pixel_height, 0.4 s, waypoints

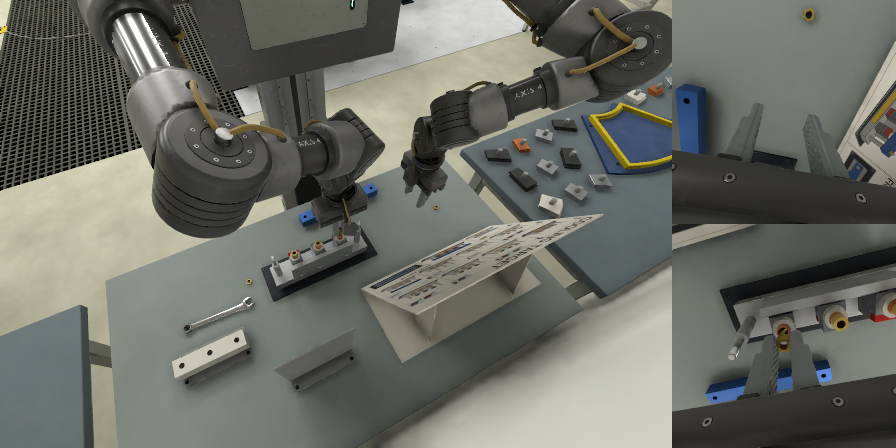R 2 612 371, 0 100 0, -90 0 -43, 13. L 199 630 481, 0 100 0, 47 0 -89, 42. Base. Camera 741, -1 85 53, 100 1 0

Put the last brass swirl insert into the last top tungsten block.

R339230118500500500487 L414195111
